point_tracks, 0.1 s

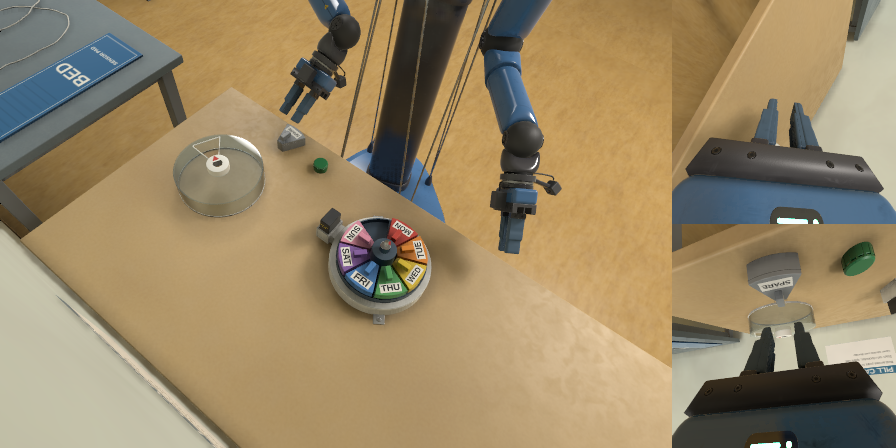R -109 -270 1063, -58 79 22, 72 62 -32, 30. L 365 48 921, -9 99 10, 4 10 -99, 21. Base. Camera 1677, 7 -52 -85
0: (318.3, 69.6, 1.037)
1: (283.2, 106.7, 1.071)
2: (297.3, 117.6, 1.055)
10: (515.2, 188.8, 0.909)
11: (512.3, 247.2, 0.901)
12: (503.9, 244.2, 0.941)
base: (0.000, 0.000, 0.000)

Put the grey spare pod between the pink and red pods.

0: (318.4, 69.7, 1.037)
1: (283.3, 106.7, 1.071)
2: (297.3, 117.8, 1.056)
10: (515.4, 188.9, 0.909)
11: (512.4, 247.3, 0.901)
12: (504.1, 244.3, 0.941)
